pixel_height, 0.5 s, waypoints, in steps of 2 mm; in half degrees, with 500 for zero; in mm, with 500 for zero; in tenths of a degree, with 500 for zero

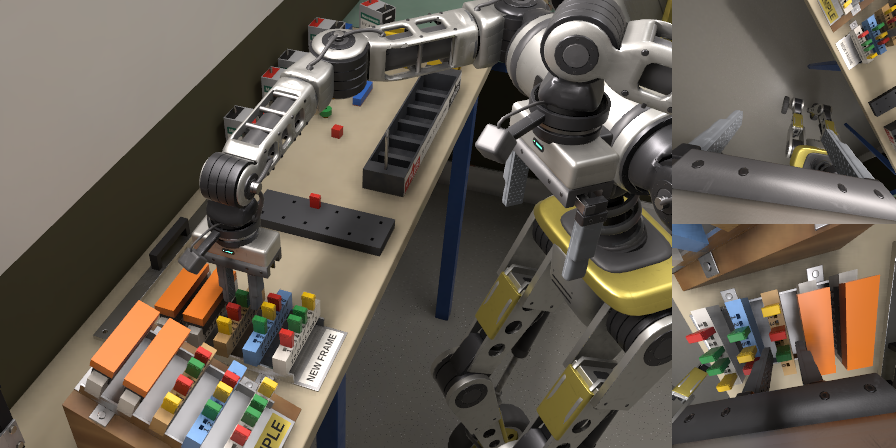R -138 807 808, 0 100 1, -93 0 36, 32. L 206 513 608, 0 100 0, -32 0 95, 110. Base. Camera 1735, 0 64 77, 100 0 0

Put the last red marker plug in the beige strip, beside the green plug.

R251260481499500500500 L542228611 B500500500
